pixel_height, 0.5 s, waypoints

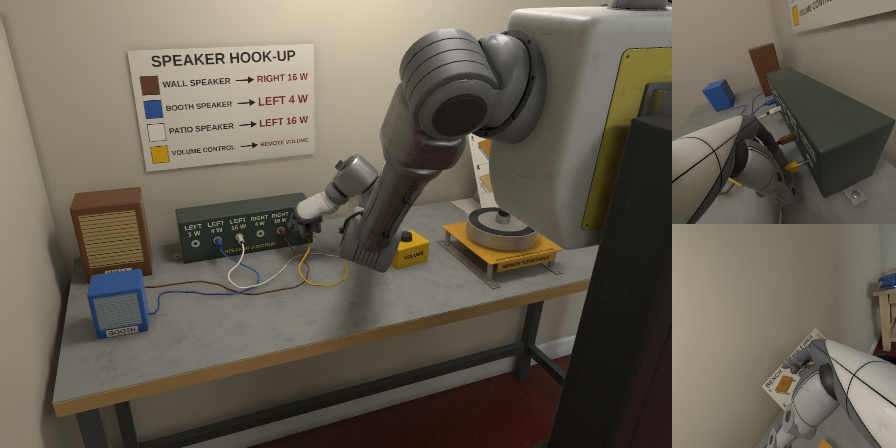R 509 215 1265, -73 50 47, 59 12 79, 104, tips 9 -10 133, 25 112 135, 7 113 135, -11 113 131. L -76 621 1225, -12 94 32, 94 0 35, 0, tips 18 -41 123, 19 -61 124, 7 -49 68, -11 -46 60. Base. Camera 675, 0 43 90, 100 -1 0

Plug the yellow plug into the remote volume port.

R548075460 L302230054t504470482i507528481m500501501r500501500 B500500500
